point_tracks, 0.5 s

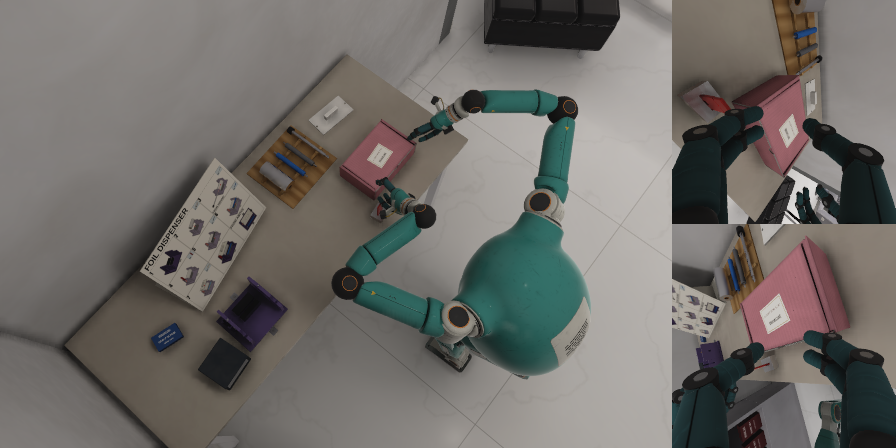R 270 -294 2014, -66 37 65, 64 -17 75, 41, tips 0 -30 145, 12 29 147, -12 29 146. L 148 -109 1947, -47 -37 80, -29 -79 -54, 41, tips 0 29 146, 12 -30 147, -12 -29 147. Base. Camera 1981, -2 -33 -94
0: (443.4, 118.3, 1.936)
1: (410.5, 136.1, 1.991)
2: (420.4, 134.9, 2.037)
3: (0.000, -0.030, 0.145)
4: (0.012, 0.029, 0.147)
5: (-0.012, 0.029, 0.146)
10: (401.3, 202.1, 1.851)
11: (378.2, 181.6, 1.931)
12: (383.0, 197.1, 1.964)
13: (0.000, 0.029, 0.146)
14: (0.012, -0.030, 0.147)
15: (-0.012, -0.029, 0.147)
base: (0.000, 0.000, 0.000)

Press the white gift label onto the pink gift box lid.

0: (475.9, 111.5, 1.916)
1: (441.4, 128.9, 1.970)
2: (448.0, 123.4, 2.015)
3: (0.000, -0.029, 0.145)
5: (-0.012, 0.028, 0.146)
10: (404.1, 212.5, 1.811)
11: (382.5, 192.5, 1.899)
12: (384.8, 209.6, 1.924)
14: (0.012, -0.029, 0.147)
15: (-0.012, -0.028, 0.147)
